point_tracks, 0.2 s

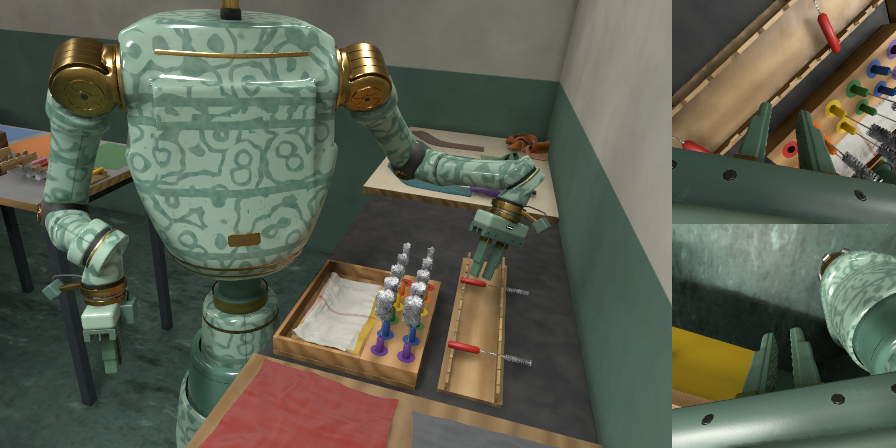R -380 236 857, -3 95 31, -19 -31 93, 15. L 304 100 1043, -34 93 13, -85 -24 -46, 26. Base. Camera 646, 5 -90 -43
0: (104.5, 297.4, 0.820)
1: (110.3, 366.8, 0.840)
2: (114.9, 355.3, 0.873)
10: (502.8, 217.3, 1.027)
11: (472.9, 268.9, 1.033)
12: (488.7, 273.2, 1.054)
base: (0.000, 0.000, 0.000)

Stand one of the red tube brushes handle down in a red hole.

0: (104.4, 297.5, 0.819)
1: (110.2, 366.9, 0.840)
2: (114.9, 355.4, 0.873)
10: (505.1, 222.6, 1.008)
11: (473.5, 274.6, 1.019)
12: (487.9, 277.5, 1.044)
base: (0.000, 0.000, -0.001)
